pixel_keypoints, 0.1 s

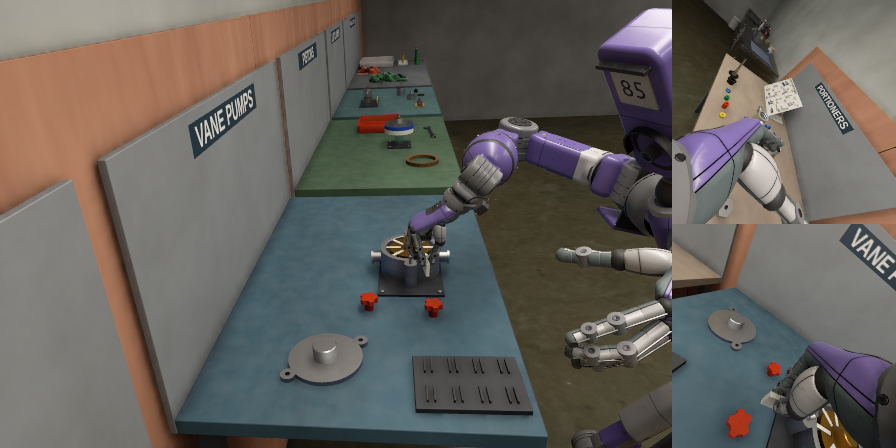R 202 79 1140, 4 90 44, -99 -3 14, 4, tips 14 36 125, 24 52 126, 7 56 125, -10 42 58. L 245 74 522, -91 12 40, 23 -66 71, 96, tips 15 12 123, 21 -106 124, 4 -106 125, -13 -107 122. Base. Camera 698, -6 -91 -42

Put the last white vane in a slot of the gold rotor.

R585457543587527542580526541t504511497i499498498m500497498r500499501 L866594500729546500740675500 B500500500
